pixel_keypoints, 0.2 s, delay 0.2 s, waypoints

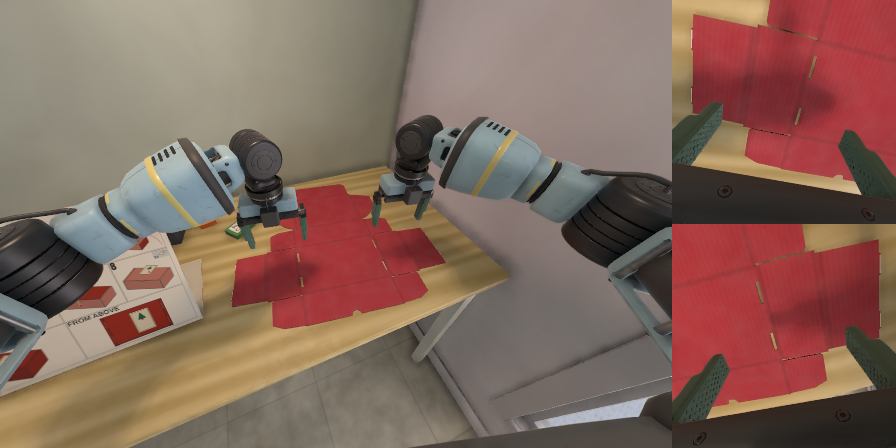R 157 -16 577, -2 73 69, 97 -14 18, 110. L -135 33 526, 1 73 68, 97 -16 16, 110. Base. Camera 517, 0 -73 -68

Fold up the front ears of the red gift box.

R568446539542505540573498527 L434475544462526530426537543 B500500500
